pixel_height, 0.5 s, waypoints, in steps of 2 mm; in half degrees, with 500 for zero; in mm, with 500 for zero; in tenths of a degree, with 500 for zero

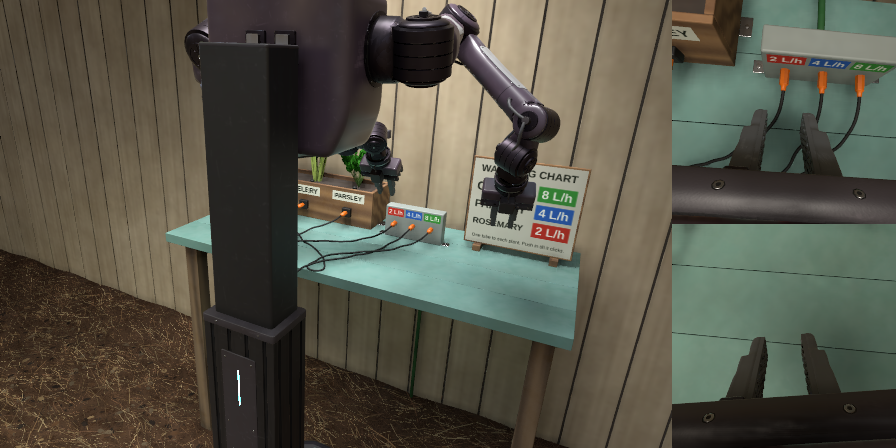R 408 374 1066, 16 85 50, 95 0 -30, 28. L 161 389 1355, 26 83 50, 89 0 -46, 28. Base. Camera 1394, 1 35 94, 100 -3 0

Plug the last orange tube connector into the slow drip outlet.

R501220510500500500500 L385189502500500500500 B500500500
